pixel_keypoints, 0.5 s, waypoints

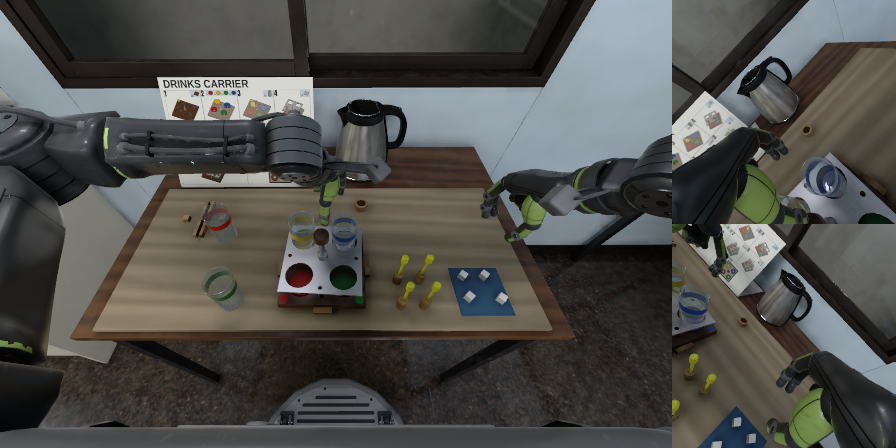R 291 -2 470, 0 62 79, -25 -76 60, 40, tips 15 19 124, 24 74 125, 6 75 125, -10 40 66, -21 39 60. L -9 -41 531, 0 64 77, -25 75 -62, 71, tips 15 -3 125, 24 -90 125, 7 -90 125, -10 -41 66, -21 -39 60. Base. Head 0 52. Camera 583, 0 -62 -78

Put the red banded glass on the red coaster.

R704418499674519496651476503t500500500i500500500m500500499r500500500l500500500 L384392577391487567413439565t500501500i500500500m500500500r500500500
